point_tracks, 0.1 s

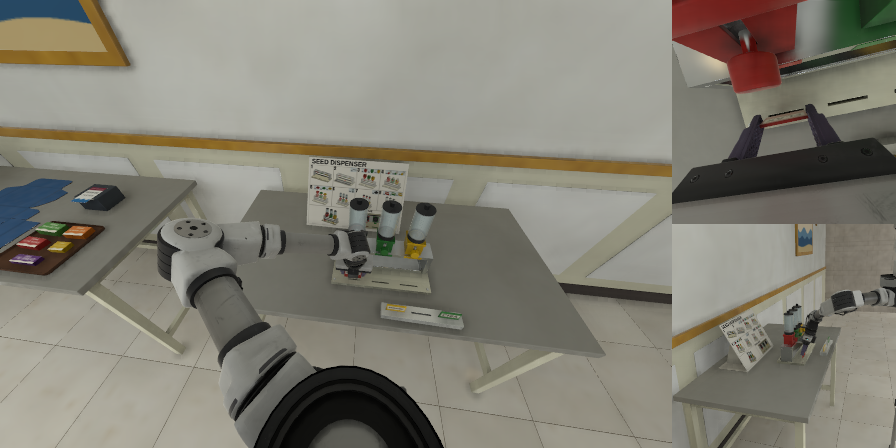R 60 167 782, 4 49 87, 99 9 -9, 59. Base. Head 7 44. Camera 721, 0 -72 -69
0: (353.4, 258.8, 0.677)
1: (340.9, 269.6, 0.785)
2: (363.5, 272.0, 0.778)
base: (0.000, 0.000, 0.000)
head: (0.120, 0.760)

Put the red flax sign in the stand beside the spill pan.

0: (353.3, 258.9, 0.677)
1: (342.1, 269.8, 0.785)
2: (362.3, 271.9, 0.778)
